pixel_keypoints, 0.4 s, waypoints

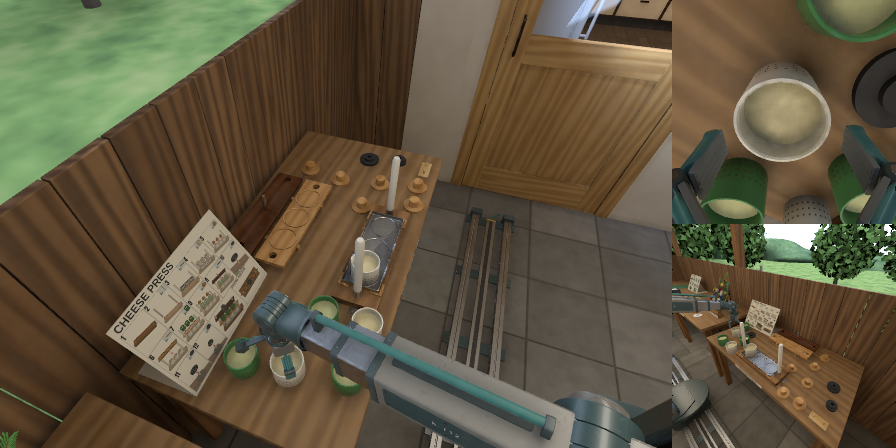R -131 347 964, 2 68 73, -32 -69 65, 96. Base. Camera 1030, -1 -68 -73

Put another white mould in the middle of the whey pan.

R446677531456738529445678527
